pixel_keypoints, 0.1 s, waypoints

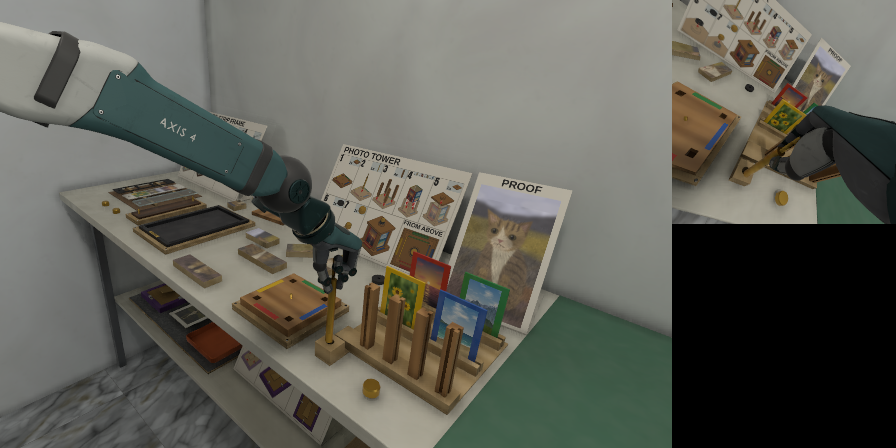R -3 104 718, -8 89 44, 82 -19 55, 1, tips 15 36 124, 16 58 125, 7 45 62. Base. Camera 535, 5 -92 -39

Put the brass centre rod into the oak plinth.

R509515359498621374507618369t501513496i502486495m500500500 B500500501
